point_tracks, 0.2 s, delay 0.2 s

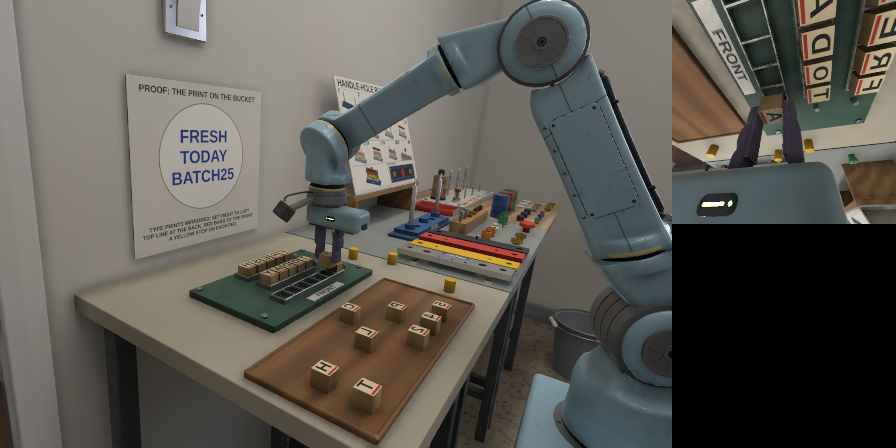R -24 50 728, -7 96 26, -84 -20 51, 23. Camera 291, 8 -96 -25
0: (326.3, 184.3, 0.697)
1: (331.7, 253.7, 0.717)
2: (311.9, 248.0, 0.739)

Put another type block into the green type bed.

0: (325.8, 191.3, 0.700)
1: (330.5, 260.0, 0.721)
2: (312.2, 254.6, 0.741)
